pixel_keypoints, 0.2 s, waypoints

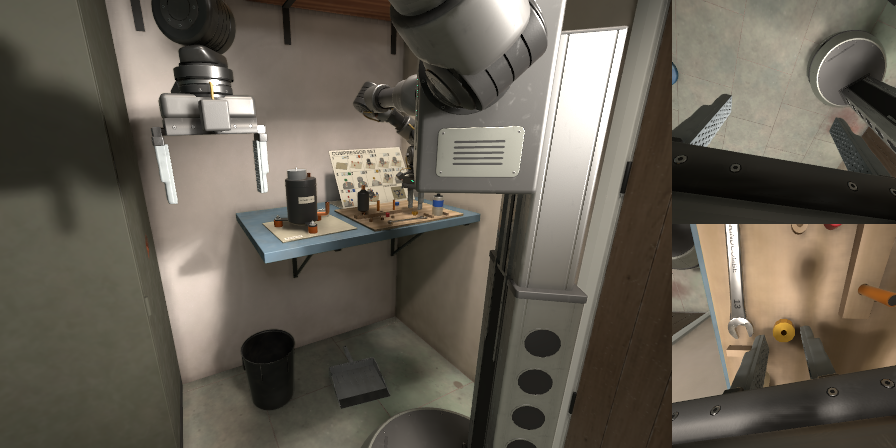R 330 -76 1304, 3 96 28, -65 -20 74, 37. L -163 -49 438, 3 96 29, 86 -17 48, 110. Base. Camera 356, -3 -96 -28

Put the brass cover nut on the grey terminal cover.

R579434502583477502572474502 L371309500
